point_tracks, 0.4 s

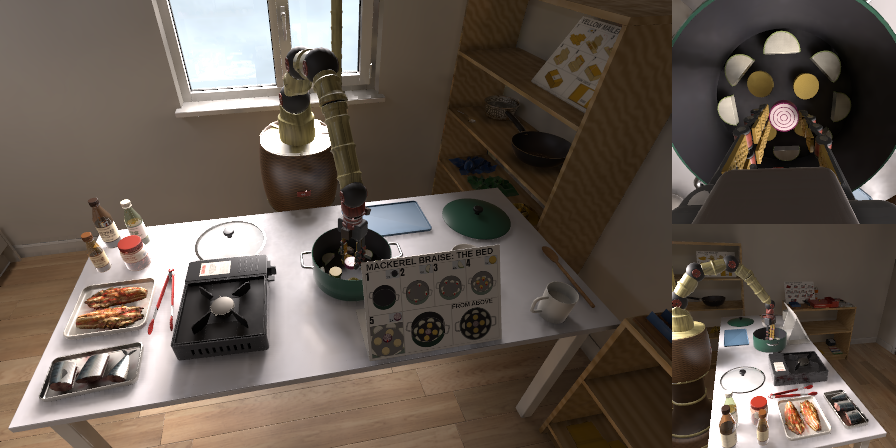R 56 123 1345, 0 77 63, -82 -36 45, 47. Base. Camera 1022, -1 -77 -63
0: (351.4, 231.9, 1.269)
1: (358.5, 261.3, 1.330)
2: (342.9, 253.8, 1.360)
base: (0.000, 0.000, 0.000)

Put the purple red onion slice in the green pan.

0: (351.0, 240.2, 1.295)
1: (357.7, 268.5, 1.356)
2: (343.2, 261.4, 1.384)
